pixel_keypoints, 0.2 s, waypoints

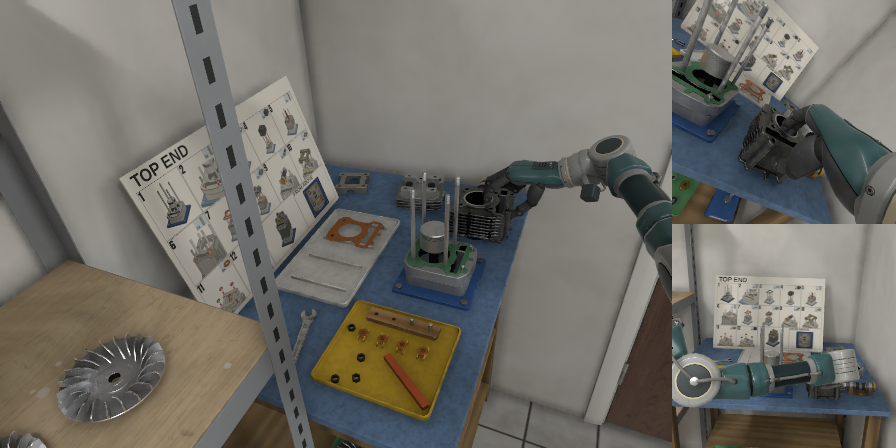R 347 -35 989, -31 65 70, -83 -54 14, 37, tips 15 24 124, 23 76 125, 6 76 125, -10 40 63, -21 39 57. Base. Camera 1443, -10 -82 -57

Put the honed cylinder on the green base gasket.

R698409498673479499655463497t502525492i499487498m500486496r500500498l501501498 B500500500
